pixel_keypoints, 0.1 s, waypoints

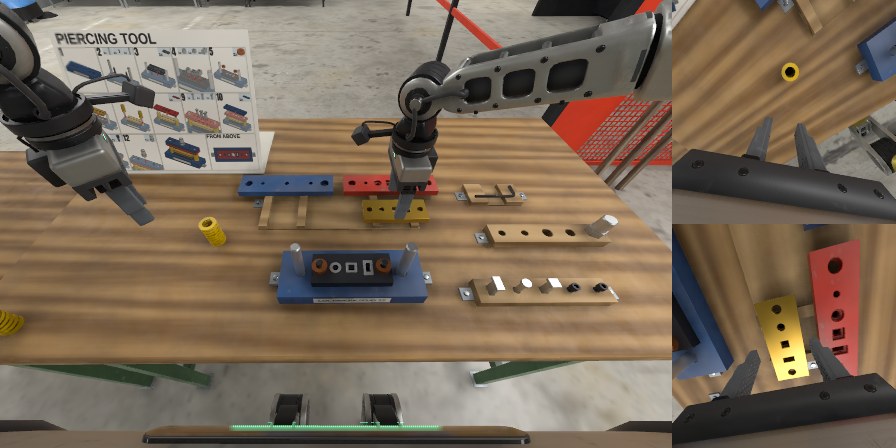R 124 -52 504, 0 62 78, -1 -78 62, 69. L -291 -24 366, 0 62 79, 64 60 -47, 32. Base. Head 0 52. Camera 1285, 0 -62 -79

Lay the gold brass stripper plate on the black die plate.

R573386503563486503556438502 L235365500 B500500500 E500499
